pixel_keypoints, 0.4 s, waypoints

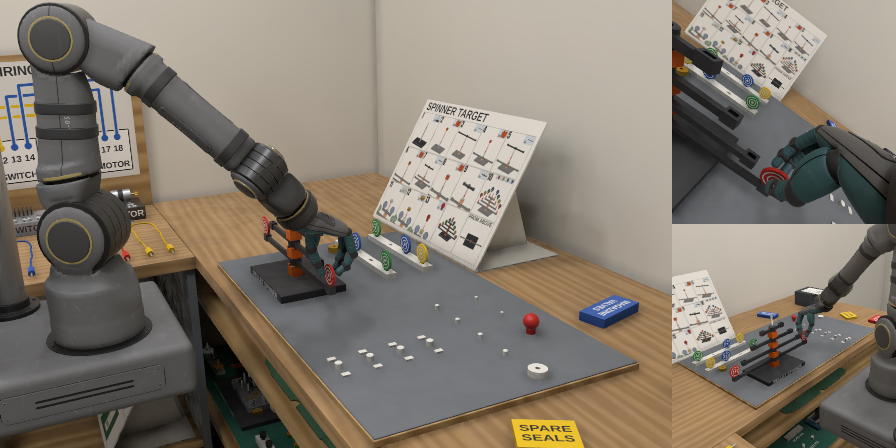R -11 70 1149, 0 88 47, 94 -16 29, 14, tips 12 27 105, 20 53 106, 5 53 105. Base. Camera 487, -4 -96 -29

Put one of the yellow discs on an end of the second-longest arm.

R492434498480542497503535498t500500500i500501500m500500500
